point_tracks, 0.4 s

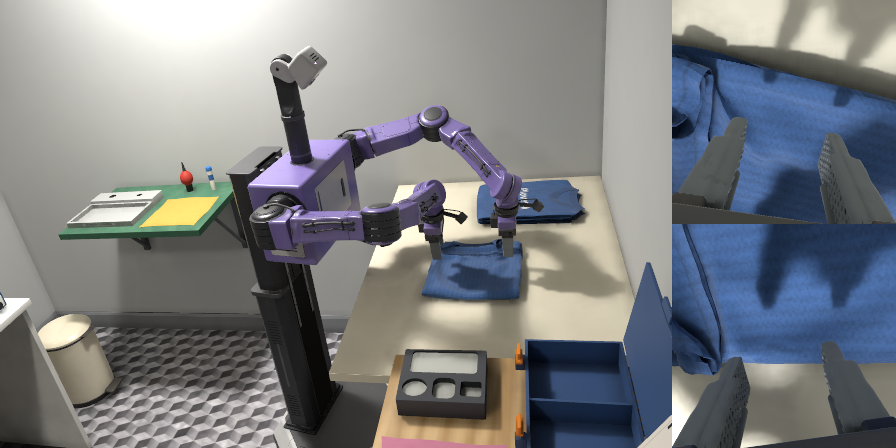R 313 76 1889, 22 77 60, -21 64 -74, 54. L 513 67 1832, 18 82 54, -23 57 -79, 54. Base. Camera 1068, -17 -88 -45
0: (432.2, 217.5, 1.816)
1: (438.0, 239.7, 1.916)
2: (435.9, 255.9, 1.861)
10: (505.8, 212.0, 1.768)
11: (507.2, 253.2, 1.803)
12: (507.3, 238.3, 1.862)
base: (0.000, 0.000, 0.000)

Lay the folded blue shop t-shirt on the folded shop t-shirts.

0: (431.0, 230.4, 1.768)
1: (436.9, 253.8, 1.866)
2: (434.6, 270.2, 1.809)
10: (504.8, 226.8, 1.715)
11: (506.2, 268.7, 1.751)
12: (506.3, 252.7, 1.809)
base: (0.000, 0.000, 0.001)
